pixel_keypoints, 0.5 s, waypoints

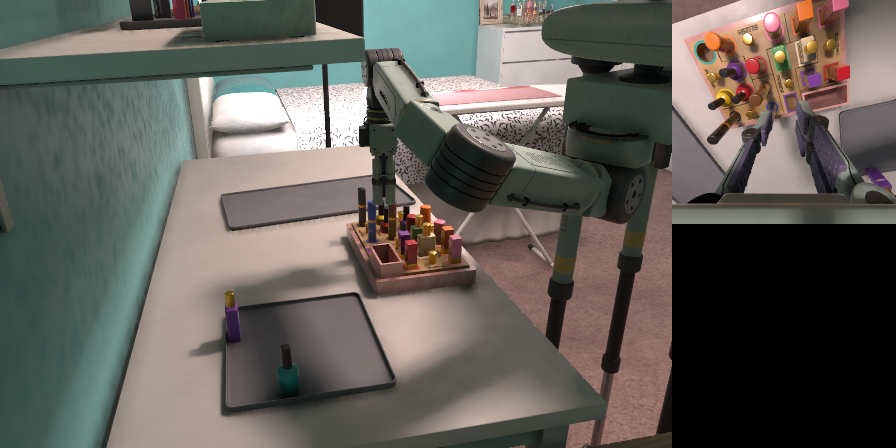R 97 -64 1116, 5 92 40, -7 40 -91, 31. Base. Camera 1344, -4 -92 -39

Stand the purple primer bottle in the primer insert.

R467418380473504387469521382 B500500500
